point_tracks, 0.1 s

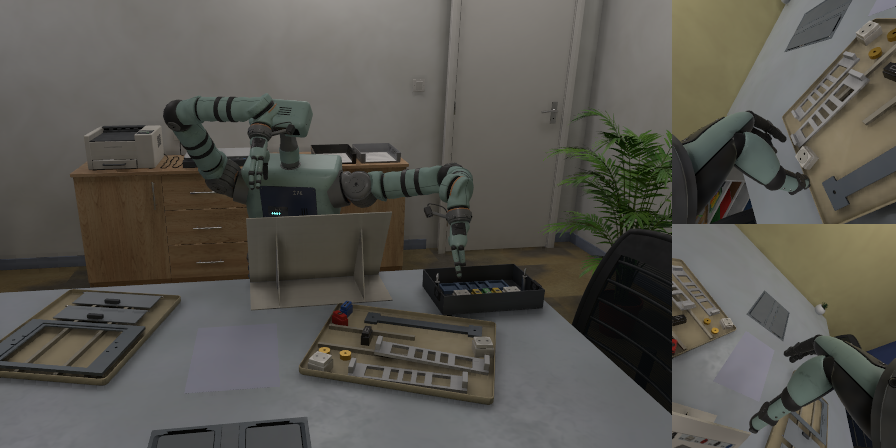R -200 -115 1500, 0 95 31, -13 31 -94, 81, tips 13 -10 103, 18 89 104, 3 90 105. L 308 111 1418, 12 94 31, 12 -33 94, 36, tips 13 -6 105, 13 -72 105, 5 -36 63. Base. Camera 742, 0 -95 -31
0: (258.2, 134.9, 1.463)
1: (264.7, 175.6, 1.548)
2: (254.9, 184.5, 1.453)
3: (0.013, -0.010, 0.103)
4: (0.018, 0.089, 0.104)
5: (0.003, 0.090, 0.105)
10: (454.6, 222.3, 1.380)
11: (456.2, 262.8, 1.444)
12: (458.1, 271.7, 1.392)
13: (0.013, -0.006, 0.105)
14: (0.013, -0.072, 0.105)
15: (0.005, -0.036, 0.063)
base: (0.000, 0.000, 0.000)

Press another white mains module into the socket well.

0: (258.3, 134.9, 1.463)
1: (264.9, 175.5, 1.548)
2: (255.0, 184.4, 1.453)
10: (456.3, 227.4, 1.379)
11: (454.0, 268.4, 1.442)
12: (456.5, 277.0, 1.389)
15: (0.005, -0.036, 0.062)
